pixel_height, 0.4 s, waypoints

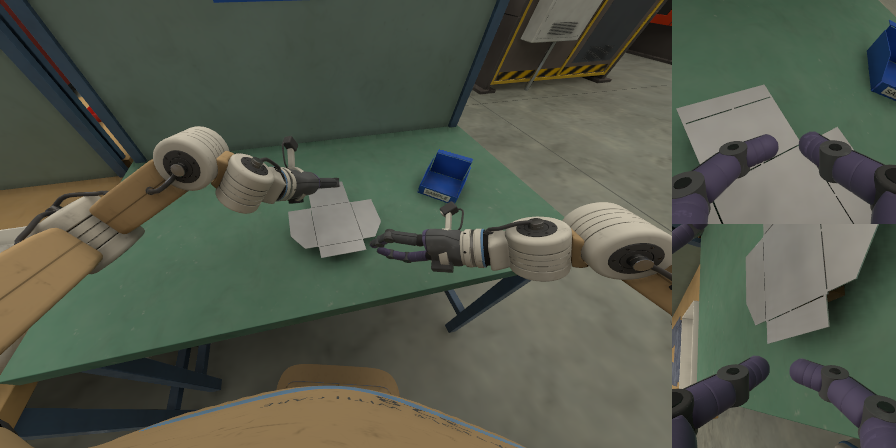R 89 377 252, -78 52 35, 56 82 3, 12, tips 0 -18 144, 0 11 144. L -26 353 419, 46 57 68, 88 -36 -30, 13, tips 0 18 144, 0 -11 144. Base. Head 3 50. Camera 477, 0 77 64, 100 0 0

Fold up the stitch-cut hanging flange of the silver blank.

R366256061477507507511t500498502i500508503 L334191084492481507511t500503501i500491502 B501500500
